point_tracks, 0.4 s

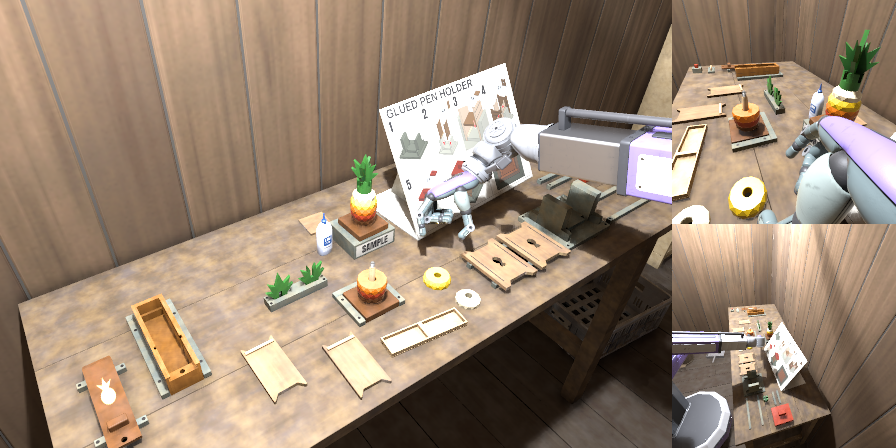R 216 21 1065, -6 100 7, -99 -7 9, 38, tips 15 8 116, 15 87 117, 6 37 87, -9 32 78, -19 32 70. Base. Camera 756, -1 -79 -62
0: (445.5, 174.2, 1.057)
1: (455.7, 234.2, 1.063)
2: (426.7, 232.3, 1.068)
3: (0.015, 0.008, 0.116)
4: (0.015, 0.087, 0.117)
5: (0.006, 0.037, 0.087)
6: (-0.009, 0.032, 0.078)
7: (-0.019, 0.032, 0.070)
base: (0.000, 0.000, 0.000)

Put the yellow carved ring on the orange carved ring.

0: (444.2, 182.1, 1.069)
1: (454.3, 241.3, 1.075)
2: (425.6, 239.4, 1.080)
7: (-0.018, 0.033, 0.070)
